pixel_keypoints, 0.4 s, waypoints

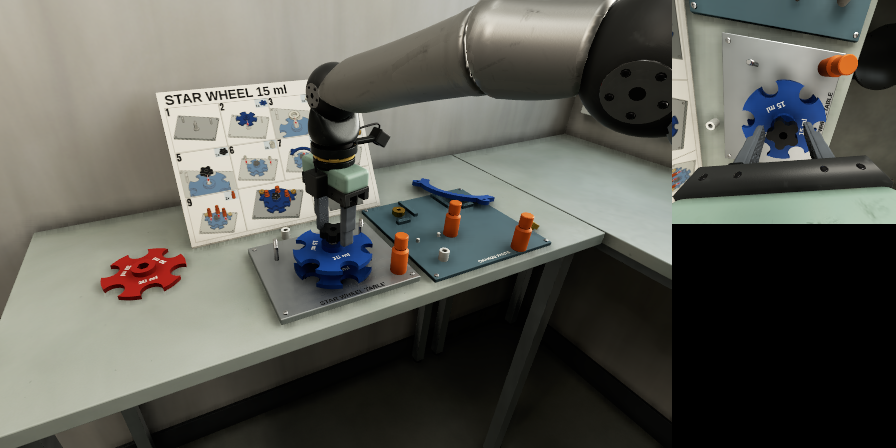R -3 10 651, 0 86 51, 62 40 -67, 55. Base. Camera 422, 0 -86 -51

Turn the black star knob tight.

R497407500475508460520506541 B500500500
